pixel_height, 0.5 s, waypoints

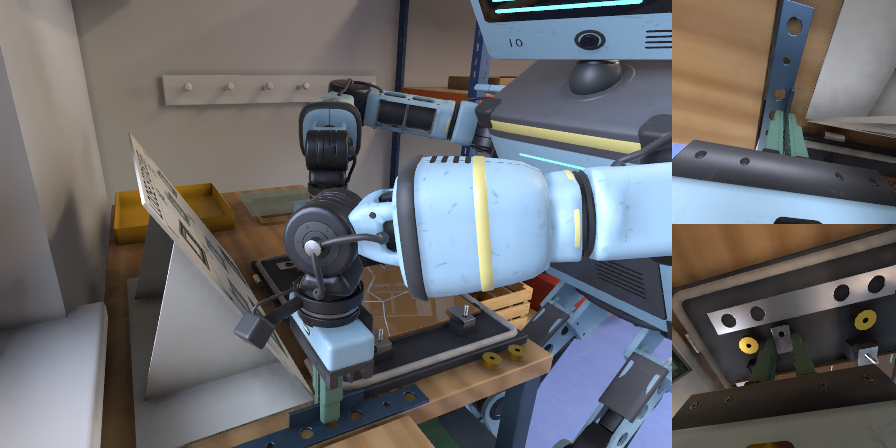R -11 342 713, 1 100 1, 91 -1 42, 22. L -6 354 371, -1 100 -1, -42 0 91, 5. Base. Camera 372, 0 35 94, 100 -1 0

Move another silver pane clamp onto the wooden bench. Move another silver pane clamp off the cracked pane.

R327255042500500500509 L326394033500508500516 B500500500
